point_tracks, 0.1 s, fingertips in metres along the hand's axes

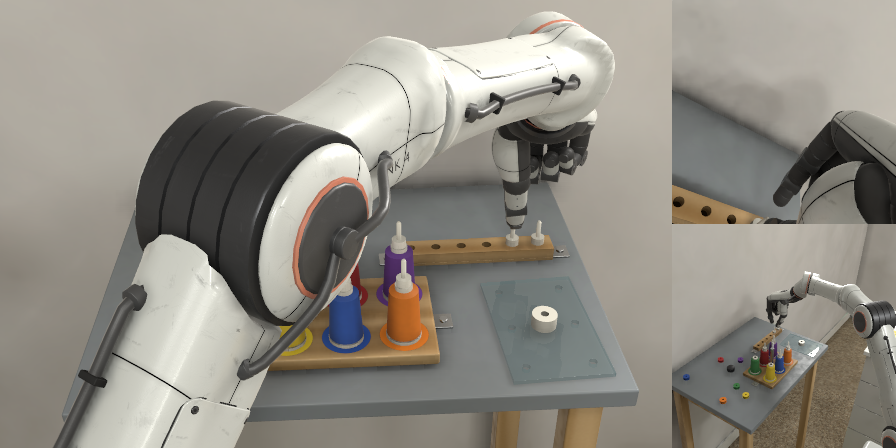R 220 -25 1009, 7 78 63, 20 -62 75, 4, tips 21 48 177, 22 85 178, 9 62 105, -14 57 94, -30 56 85. Camera 627, -5 -83 -55
0: (522.1, 118.7, 0.934)
1: (514.5, 208.8, 1.000)
2: (515.2, 196.8, 1.018)
3 thumb: (0.021, 0.048, 0.177)
4 index: (0.022, 0.085, 0.178)
5 middle: (0.009, 0.062, 0.105)
6 ring: (-0.014, 0.057, 0.094)
7 little: (-0.030, 0.056, 0.085)

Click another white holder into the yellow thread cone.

0: (521.6, 122.4, 0.936)
1: (514.0, 212.2, 1.002)
2: (514.8, 199.9, 1.021)
4 index: (0.022, 0.084, 0.178)
7 little: (-0.030, 0.056, 0.084)
